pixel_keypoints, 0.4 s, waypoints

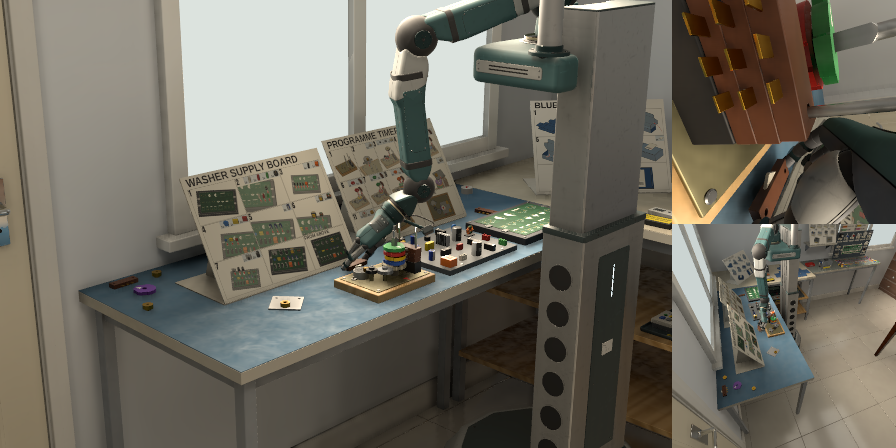R 48 91 2402, -43 69 59, -64 23 -74, 42, tips 15 8 124, 16 86 125, 6 44 70. Base. Camera 1625, -1 -95 -31

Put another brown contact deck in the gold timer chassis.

R552457496534506494523512498t501510500i501490500m500500495 B500500500
